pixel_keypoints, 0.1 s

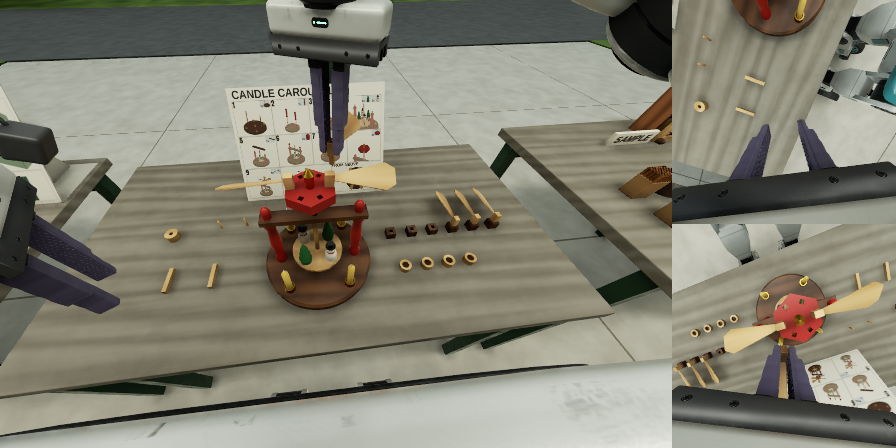R -7 -130 362, 0 62 78, -93 -28 23, 11. L -321 85 307, 0 62 78, 58 64 -51, 45. Base. Head -6 52. Camera 500, 0 -62 -78

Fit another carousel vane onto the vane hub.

R476248459488388472476383467 L165515500 B500500500
